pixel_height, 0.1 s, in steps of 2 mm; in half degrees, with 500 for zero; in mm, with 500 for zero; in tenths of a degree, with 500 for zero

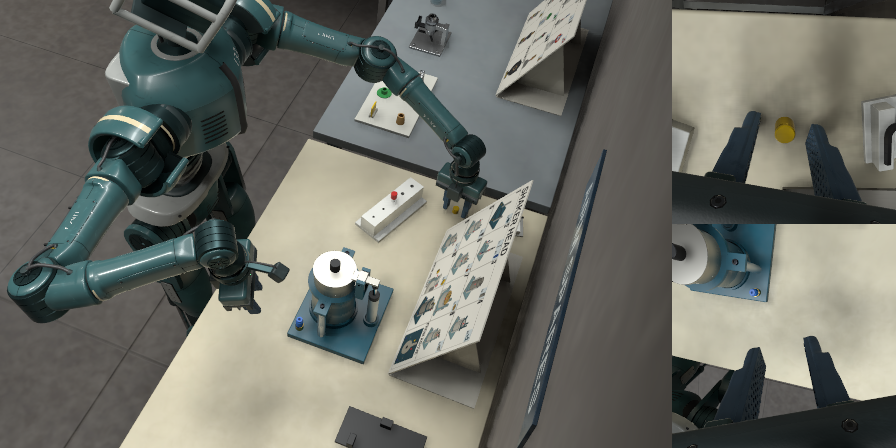R -108 1124 691, 22 97 14, -1 14 -99, 34. L 347 1419 1142, 2 100 0, 83 -2 -55, 40. Base. Camera 2294, 3 79 61, 100 -3 0

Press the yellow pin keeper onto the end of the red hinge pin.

R254296585500500500505 L455207438500500500461
